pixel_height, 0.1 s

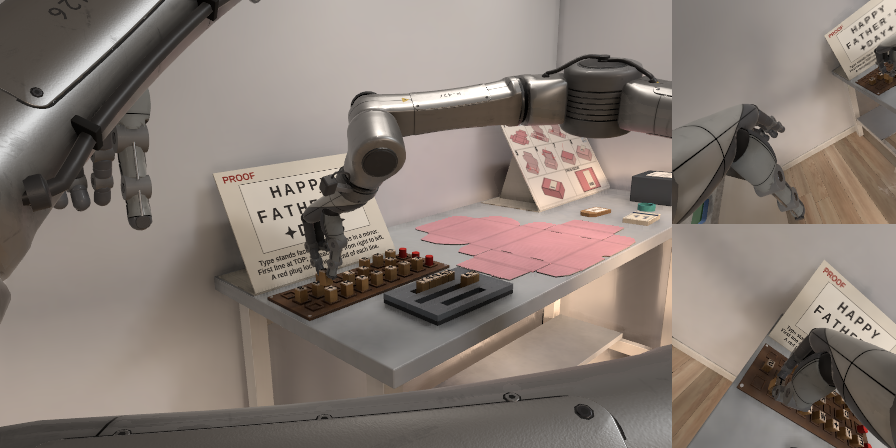R -30 291 829, -1 100 0, -64 0 77, 2, tips 16 36 134, 18 62 136, 7 47 74, -11 43 66. L -185 85 432, 0 100 0, 68 0 -73, 104, tips 9 10 133, 25 -112 135, 6 -113 135, -11 -113 131. Base. Camera 364, -1 25 97, 100 5 0

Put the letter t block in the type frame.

R355261079500501499498t502521492i502480491m500500497r500501498 L118199280500500500500 B500500500
